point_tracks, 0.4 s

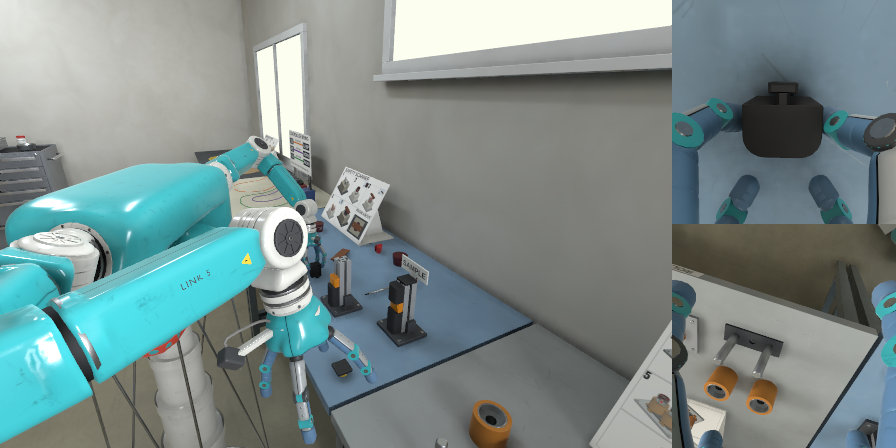R -25 211 446, 24 92 31, 8 -34 94, 126, tips 0 -73 123, 72 0 123, 0 72 123, -72 0 123. L -88 154 1272, 11 98 14, -37 17 -91, 53, tips 0 34 124, 36 0 124, 0 -32 123, -33 0 123. Base. Camera 1450, 0 -93 -37
0: (290.3, 305.5, 0.409)
1: (307.6, 432.0, 0.378)
2: (322.1, 344.1, 0.515)
3: (0.000, -0.073, 0.123)
4: (0.072, 0.000, 0.123)
5: (0.000, 0.072, 0.123)
6: (-0.072, 0.000, 0.123)
10: (307.9, 232.5, 1.256)
11: (307.5, 266.3, 1.239)
12: (315.8, 260.9, 1.305)
13: (0.000, 0.034, 0.124)
14: (0.036, 0.000, 0.124)
15: (0.000, -0.032, 0.123)
16: (-0.033, 0.000, 0.123)
base: (0.000, 0.000, 0.000)

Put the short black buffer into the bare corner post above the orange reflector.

0: (290.6, 305.5, 0.409)
1: (307.9, 432.0, 0.378)
2: (322.3, 344.1, 0.515)
10: (308.1, 232.0, 1.255)
11: (309.9, 264.3, 1.256)
12: (313.9, 261.7, 1.287)
13: (0.000, 0.016, 0.117)
14: (0.010, 0.000, 0.114)
15: (0.000, -0.011, 0.114)
16: (-0.011, 0.000, 0.114)
